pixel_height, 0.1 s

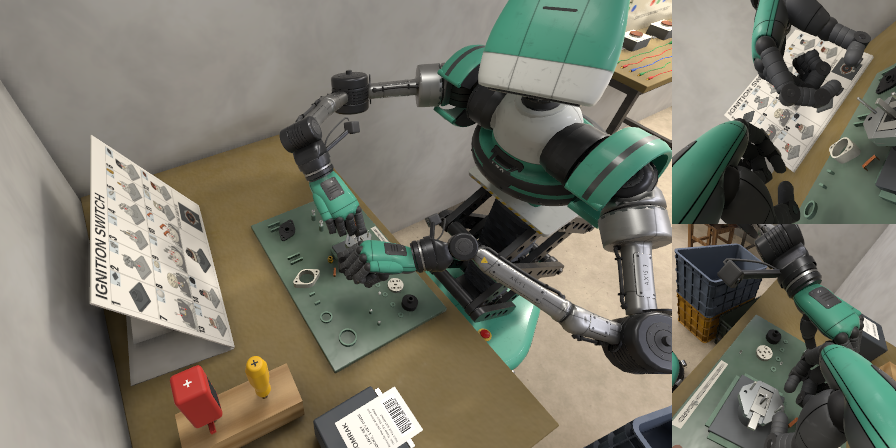R 33 637 568, 17 98 7, 50 -2 -86, 12, tips 17 28 107, 18 66 108, 6 44 74, -10 40 66, -21 39 59. L 28 656 446, -59 79 -18, 81 57 -15, 2, tips 18 -34 106, 18 -60 108, 6 -44 75, -10 -40 66, -22 -39 59. Base. Camera 745, 0 74 67, 100 0 0

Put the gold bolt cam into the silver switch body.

R342230104497516510498t500499499i500497499m500500500r500500501l500500500 L348279088500500500501t500500500m500500500r500500500l500500500
